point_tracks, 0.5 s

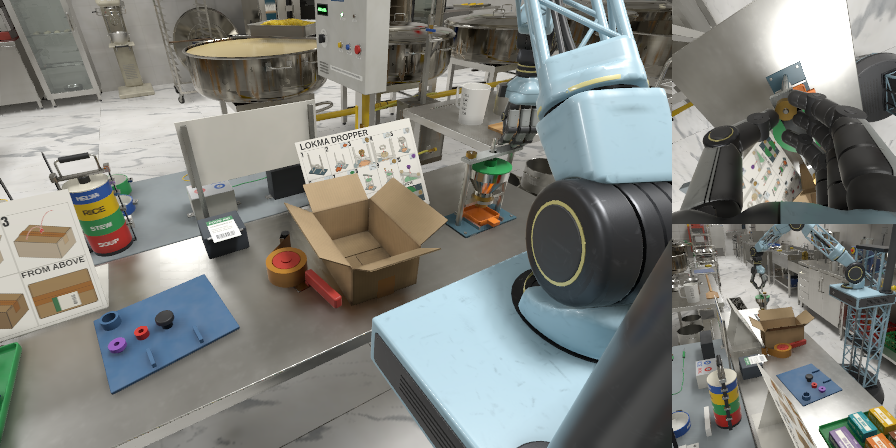R 517 -254 1089, 3 82 56, 0 56 -83, 17, tips 0 -19 175, 30 13 177, 0 21 178, -30 8 174. Camera 1470, -3 -83 -56
0: (520.9, 95.3, 1.022)
1: (508.0, 134.5, 1.105)
2: (512.9, 139.1, 1.074)
3: (0.000, -0.019, 0.175)
4: (0.030, 0.013, 0.177)
5: (0.000, 0.021, 0.178)
6: (-0.030, 0.008, 0.174)

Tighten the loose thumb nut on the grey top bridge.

0: (522.0, 95.4, 1.021)
1: (510.4, 135.7, 1.097)
2: (512.8, 138.4, 1.079)
3: (0.000, 0.001, 0.167)
4: (0.030, 0.006, 0.174)
5: (0.000, 0.004, 0.172)
